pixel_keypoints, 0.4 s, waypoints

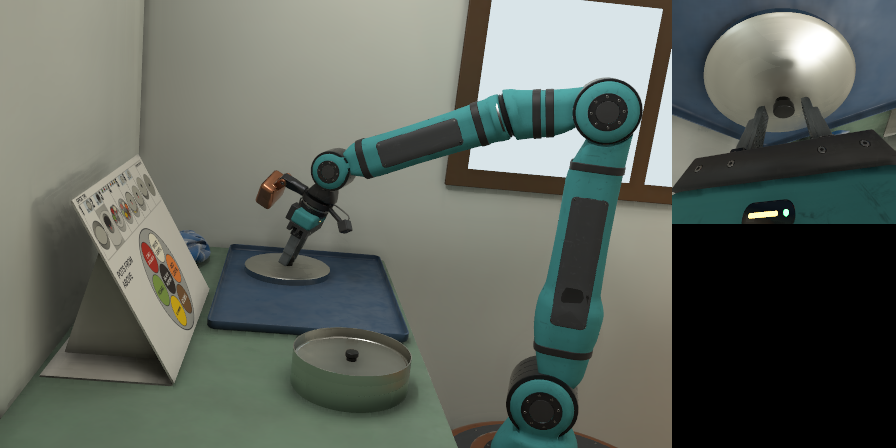R -103 71 1655, -45 84 31, -28 20 -94, 48. Camera 511, 10 -97 -24

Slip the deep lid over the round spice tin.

R476476500456542492449548508
